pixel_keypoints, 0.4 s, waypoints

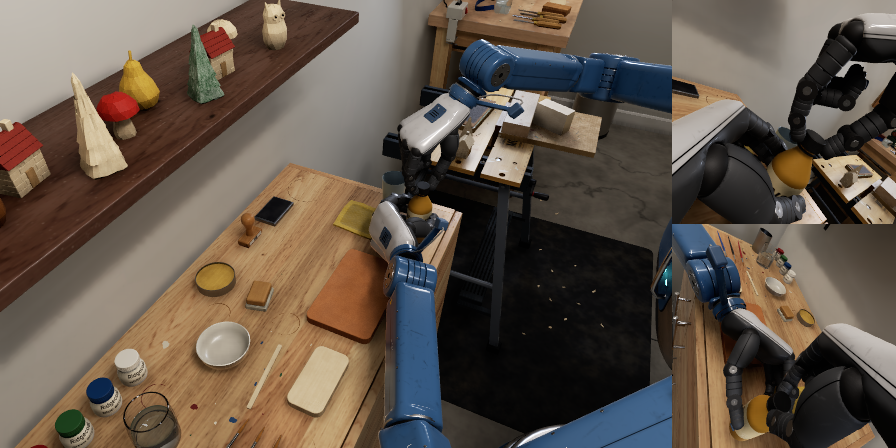R 193 -85 1142, -1 76 65, -91 26 -32, 8, tips 22 48 175, 23 90 177, 9 64 89, -15 60 79, -31 59 72. L 194 -28 1191, 59 -21 78, 75 51 -42, 43, tips 22 -35 176, 29 -99 178, 5 -100 178, -18 -97 172, -40 -98 155. Camera 835, 0 -75 -66

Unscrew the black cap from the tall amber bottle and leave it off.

R592374505589442504582446504t505544479i508453477m500500500r500500500l501500500 L557497502592489503575473499t499450480i499529491m501515495r500507498l500499500
